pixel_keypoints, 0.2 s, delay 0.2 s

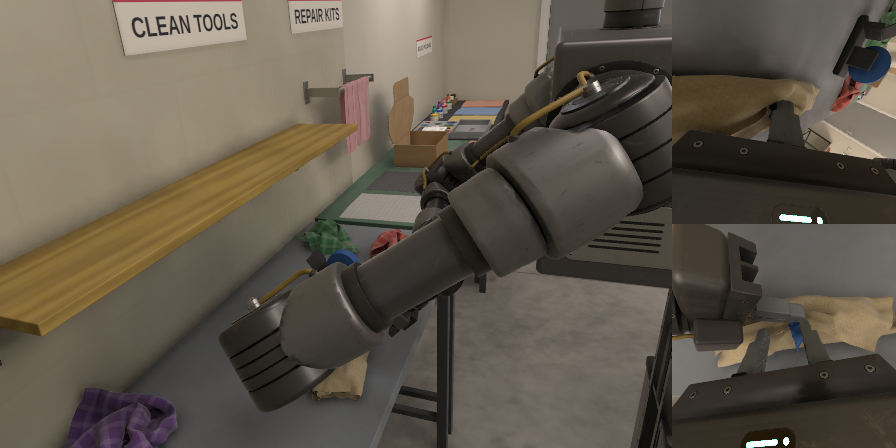R 51 216 985, -63 63 44, 24 -39 89, 41. L 22 228 1017, 23 32 92, 10 -95 30, 0. Base. Camera 637, -8 -92 -38

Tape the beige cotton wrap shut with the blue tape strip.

R566611497522678494527648499 L497656502511658502509677500 B500500500
